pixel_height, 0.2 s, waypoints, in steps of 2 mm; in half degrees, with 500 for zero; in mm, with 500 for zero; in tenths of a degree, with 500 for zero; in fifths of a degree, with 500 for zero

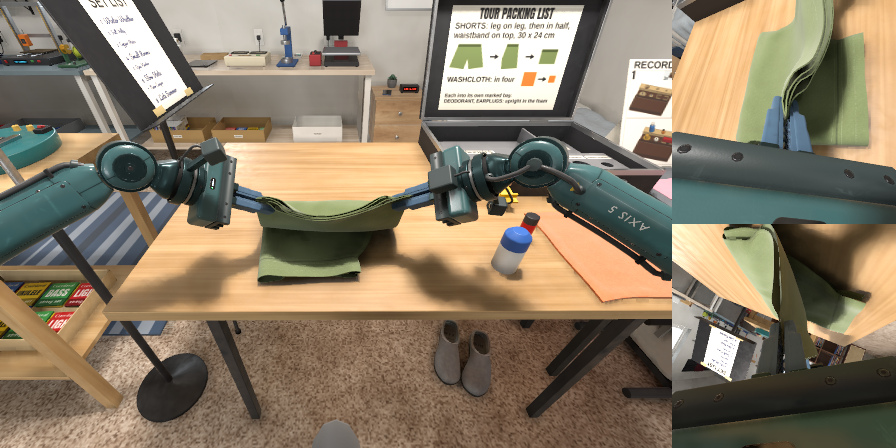R 113 289 433, -71 57 40, -1 57 -82, 4. L -123 294 430, 71 58 41, 0 58 -82, 4. Base. Head 0 38. Camera 1188, 0 62 79, 100 0 0

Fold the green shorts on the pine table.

R399212441502500500496 L266215439502500500496 E500500
